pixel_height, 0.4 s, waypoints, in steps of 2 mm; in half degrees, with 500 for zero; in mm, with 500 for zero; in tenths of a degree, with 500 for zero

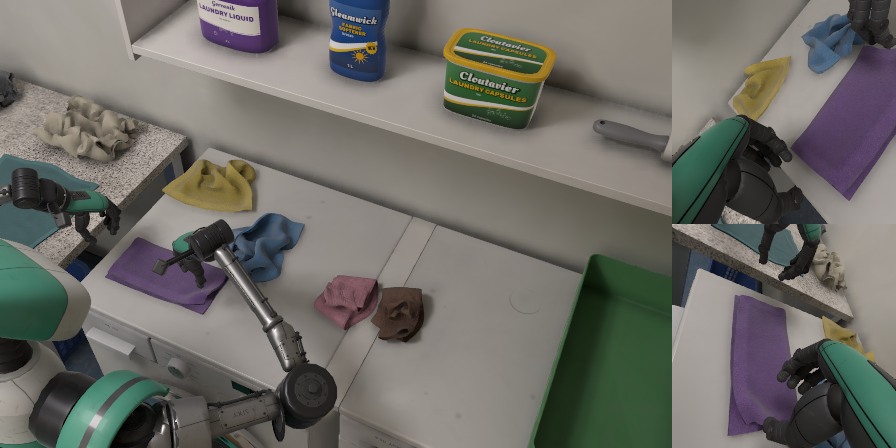R -297 1127 925, 0 100 1, -60 0 80, 42, tips 15 19 124, 21 75 125, 4 75 125, -12 75 122, -27 78 109. L -513 1119 1033, 0 100 0, -74 0 -68, 31, tips 15 -25 124, 21 -70 125, 4 -72 125, -13 -73 122, -28 -74 109. Base. Camera 2066, 0 72 69, 100 0 0

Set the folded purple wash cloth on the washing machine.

R182267466500481501501t500499500i500500500m500500500r500500500l500500500 L105210481500504500503t500502500i500499500m500500500r500500500l500500500 B500500500
